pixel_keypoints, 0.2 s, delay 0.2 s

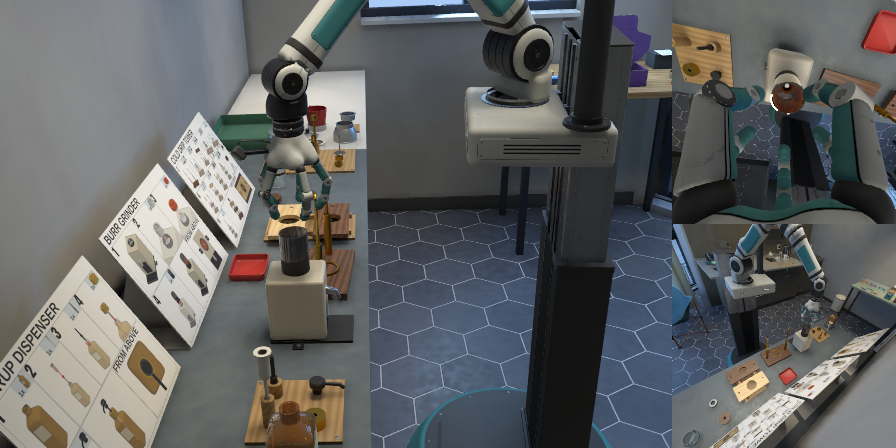R -83 -38 1403, 5 90 43, 72 -33 61, 80, tips 0 -48 147, 45 -15 147, 28 39 147, -28 39 147, -45 -15 147. Base. Camera 864, -4 -90 -43

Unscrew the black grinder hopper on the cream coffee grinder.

R453392502437489501477464503t500500500i500500500m500500500r499500500l500500500 B500500500
